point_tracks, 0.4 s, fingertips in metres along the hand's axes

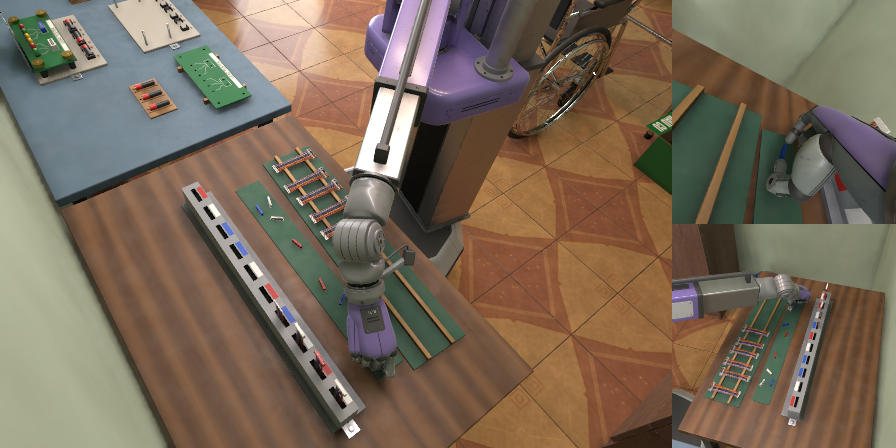R 73 232 811, -1 61 79, 23 77 -59, 9, tips 17 27 104, 18 69 105, 7 33 79, -8 30 69, -18 30 62. Base. Camera 1593, 7 -58 -81
0: (382.6, 324.2, 0.715)
1: (373.8, 345.8, 0.819)
2: (378.5, 361.4, 0.802)
3 thumb: (0.017, 0.027, 0.104)
4 index: (0.018, 0.069, 0.105)
5 middle: (0.007, 0.033, 0.079)
6 ring: (-0.008, 0.030, 0.069)
7 little: (-0.018, 0.030, 0.062)
base: (0.000, 0.000, 0.000)

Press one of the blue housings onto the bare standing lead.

0: (383.9, 320.5, 0.704)
1: (374.8, 342.7, 0.808)
2: (379.7, 358.9, 0.790)
4 index: (0.017, 0.069, 0.105)
5 middle: (0.007, 0.036, 0.087)
6 ring: (-0.008, 0.030, 0.077)
7 little: (-0.018, 0.032, 0.067)
